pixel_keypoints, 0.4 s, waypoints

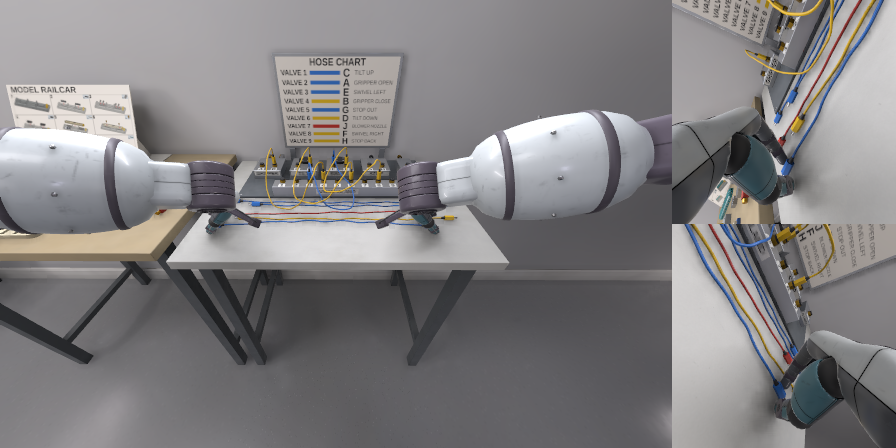R 266 0 626, 57 60 55, 2 -68 73, 7, tips 20 39 153, 23 79 155, 9 55 93. L -339 -2 627, -57 60 55, 1 68 -73, 8, tips 20 -38 153, 23 -79 155, 9 -54 93. Base. Head 0 40. Camera 1271, 0 -77 -64

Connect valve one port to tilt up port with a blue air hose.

R577457503594503507592496498t502505500i501491499m500500500 L392456503377502508380495498t501495500i500502501m500500500 B500500500
